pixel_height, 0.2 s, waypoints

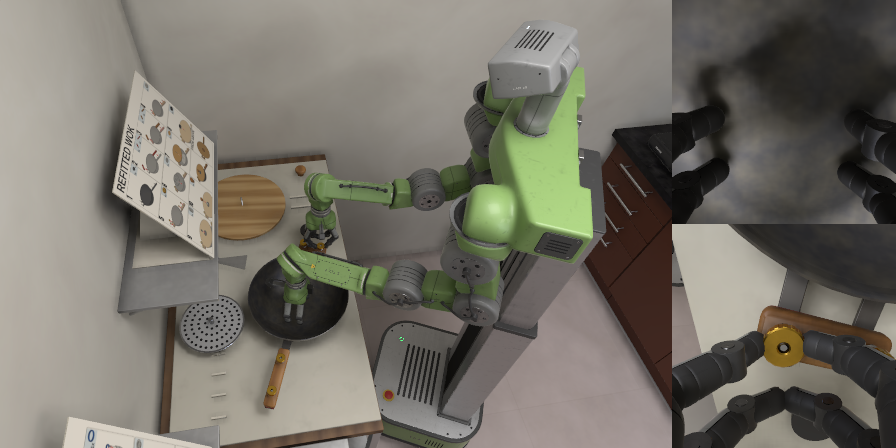R -21 1226 918, -1 100 0, -100 -1 -9, 18, tips 19 -16 146, 18 17 146, -18 6 142, -18 -6 142. L -86 1297 714, 0 100 0, 17 0 99, 71, tips 18 43 147, 18 -43 147, -18 -43 147, -18 43 146. Base. Camera 1327, 2 78 63, 100 -2 0

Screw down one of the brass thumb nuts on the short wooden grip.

R322240101499548499485t500514495i500480492m500493497r500507496 L298308018500500500499t500500500i500500501m500500501r500502501 B500500500
